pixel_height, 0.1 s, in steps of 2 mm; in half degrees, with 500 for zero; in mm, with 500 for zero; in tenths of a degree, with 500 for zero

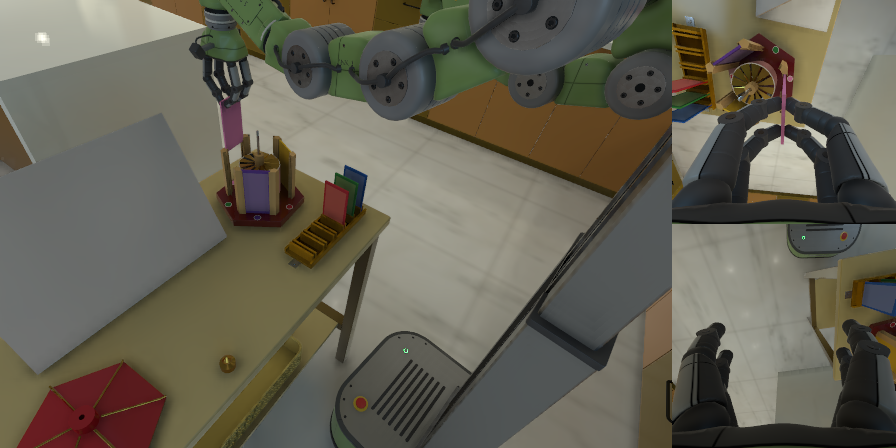R 247 416 944, 0 100 0, -67 0 -74, 126, tips 18 -74 147, 18 74 147, -18 74 147, -18 -74 147. L -199 407 804, 1 100 -1, -89 1 45, 0, tips 18 6 146, 18 -8 146, -18 -8 146, -18 6 146. Base. Camera 1480, 7 69 72, 100 -10 0

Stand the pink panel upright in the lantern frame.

R413092532 L230111519500500500500t500487494i500520490m500518491r500481490 B500500500
